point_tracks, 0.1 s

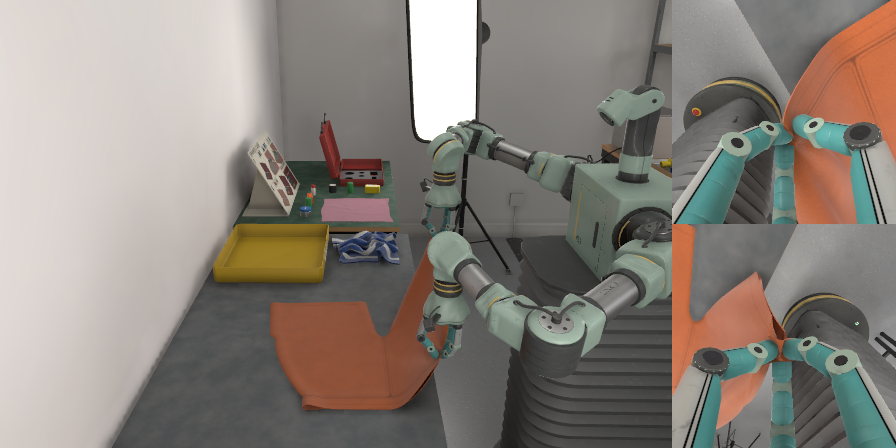R 290 29 1582, 2 93 37, 100 0 -5, 4, tips 0 -14 145, 9 1 146, -7 1 146. L 232 277 1236, 2 93 36, -100 0 5, 7, tips 0 17 145, -1 1 144, -14 -7 144. Base. Camera 1542, -2 -93 -37
0: (442.5, 192.3, 1.537)
1: (435.9, 233.7, 1.582)
2: (444.8, 233.7, 1.581)
3: (0.000, -0.014, 0.145)
4: (0.009, 0.001, 0.146)
5: (-0.007, 0.001, 0.146)
10: (445.8, 302.9, 1.193)
11: (436.5, 352.0, 1.237)
12: (449.0, 352.1, 1.236)
13: (0.000, 0.017, 0.145)
14: (-0.001, 0.001, 0.144)
15: (-0.014, -0.007, 0.144)
base: (0.000, 0.000, 0.000)

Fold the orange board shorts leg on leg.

0: (432.4, 188.8, 1.536)
1: (422.8, 230.3, 1.581)
2: (437.9, 230.3, 1.579)
3: (0.000, 0.006, 0.133)
4: (-0.021, -0.012, 0.122)
5: (0.022, -0.013, 0.122)
10: (440.3, 302.3, 1.192)
11: (430.1, 351.4, 1.237)
12: (444.7, 351.6, 1.235)
13: (0.000, -0.003, 0.134)
14: (-0.024, 0.014, 0.123)
15: (0.010, 0.006, 0.128)
